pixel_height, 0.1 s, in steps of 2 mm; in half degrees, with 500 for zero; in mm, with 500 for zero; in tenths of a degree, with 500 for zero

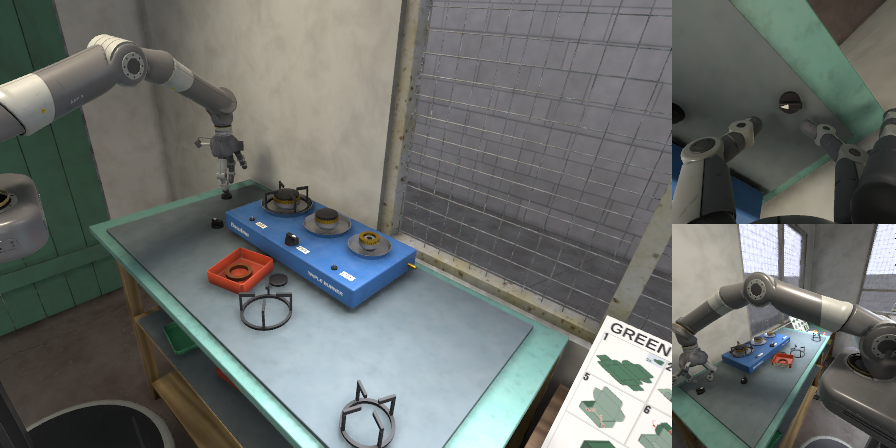R -365 571 1334, 0 100 1, 4 -1 100, 51, tips 0 -42 176, 30 125 157, 0 33 178, -30 124 157. Base. Camera 1515, 2 48 88, 100 -5 0

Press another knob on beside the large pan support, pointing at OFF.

R225182465500493500494t500503499i500498502m500493499r500498502
